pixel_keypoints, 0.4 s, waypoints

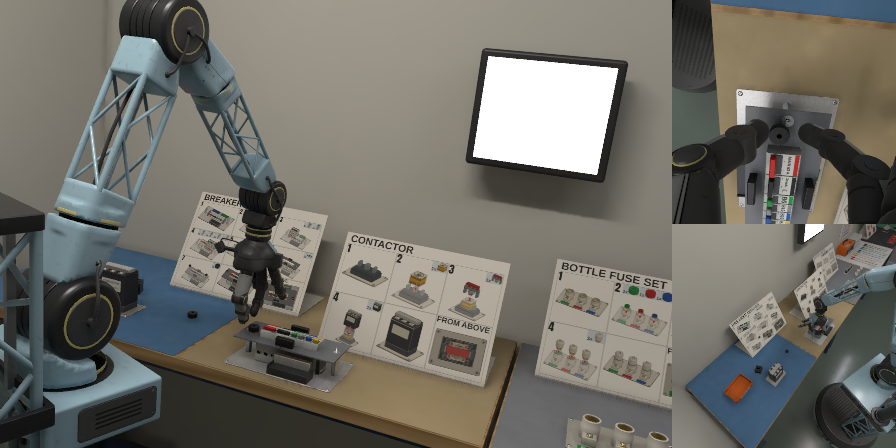R -203 202 1541, -14 96 22, 32 -17 93, 29, tips 0 -27 176, 30 122 159, 0 25 178, -30 123 159. Base. Camera 680, 11 -97 -23

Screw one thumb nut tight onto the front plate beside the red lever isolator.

R419552500408630499421619502t500500499i500503498m500500500r500502498 B500500500
